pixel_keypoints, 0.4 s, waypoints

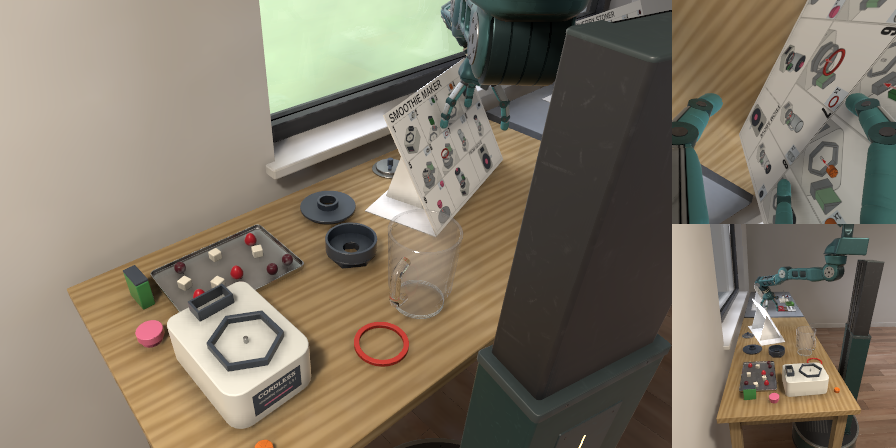R 332 -263 1287, 0 80 60, -83 -34 45, 145, tips 0 -81 152, 70 40 152, -70 40 152. Base. Camera 742, -2 -81 -59

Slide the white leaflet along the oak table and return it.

R642268501668352499602326502t500500500i499499500m500501500 B512500502
